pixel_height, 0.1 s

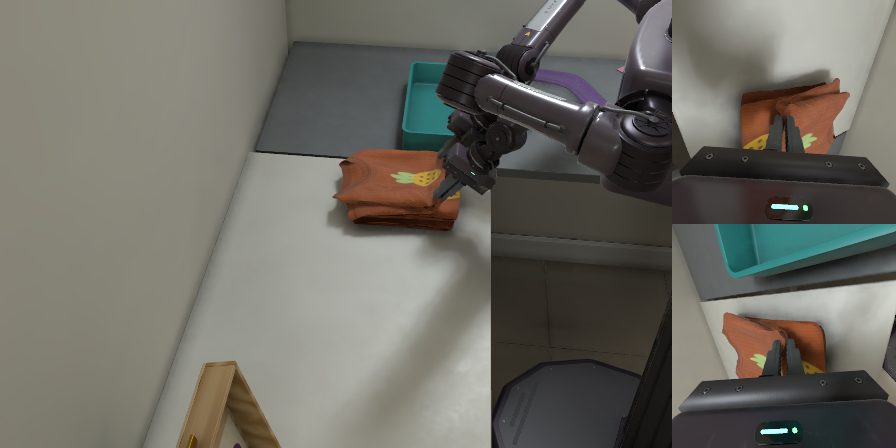R 238 1162 1554, -57 81 10, 80 58 -14, 7. L 213 1162 1412, -57 81 10, -80 -58 14, 4. Base. Camera 1245, -1 66 75, 100 1 0

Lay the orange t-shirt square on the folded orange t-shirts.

R448158074500500502501 L443198074500500502496 B500500500
